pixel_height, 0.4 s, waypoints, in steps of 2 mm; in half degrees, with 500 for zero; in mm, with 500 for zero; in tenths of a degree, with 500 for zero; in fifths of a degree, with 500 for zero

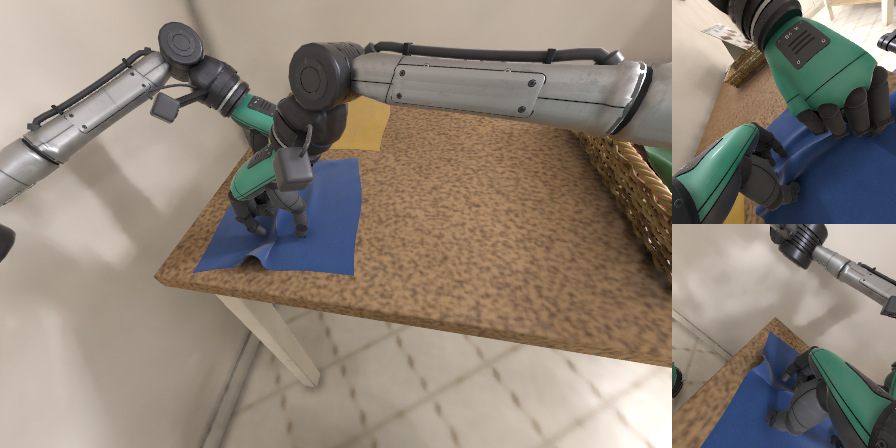R -125 280 255, -2 100 0, -99 -2 13, 30, tips 15 13 125, 15 73 126, 6 44 74, -10 41 66, -21 39 60. L -117 281 379, 0 100 0, -99 0 14, 26, tips 15 -18 124, 15 -73 125, 7 -44 74, -10 -40 66, -21 -40 59. Base. Head 22 28. Camera 1096, -10 73 67, 99 14 0

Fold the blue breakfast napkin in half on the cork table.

R271230406500500501472t502524496i503476494m500500497r500500497l500500498 L289175407500500500474t504461488i506535487m500500497r500500497l501500497 B500500500 E500500
